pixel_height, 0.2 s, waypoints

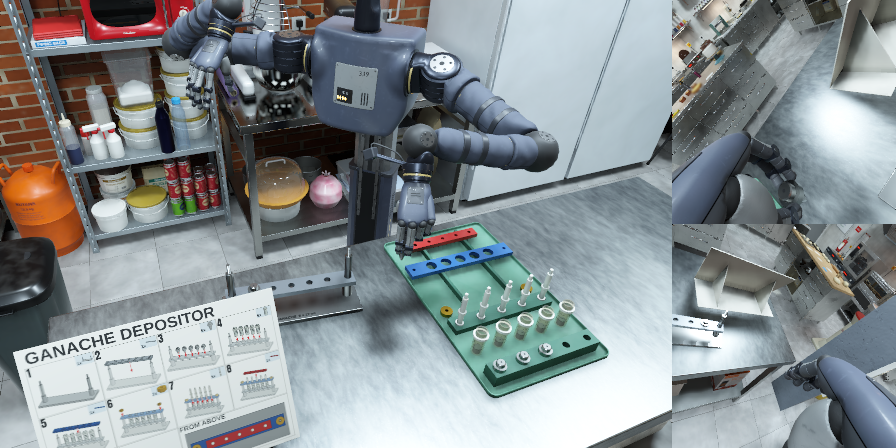R -287 512 1201, 0 100 0, -40 0 -92, 96, tips 15 -12 123, 21 106 124, 4 106 125, -13 107 122, -28 104 102. L 162 685 835, 0 100 0, 10 0 99, 22, tips 15 -27 124, 24 -64 126, 6 -64 125, -10 -42 56, -22 -42 51. Base. Camera 914, 1 60 80, 100 -2 0

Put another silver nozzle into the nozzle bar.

R217095402t500500500 L379237234500516500486t502485496i499508498m500507497r500500500l500500500 B500500500
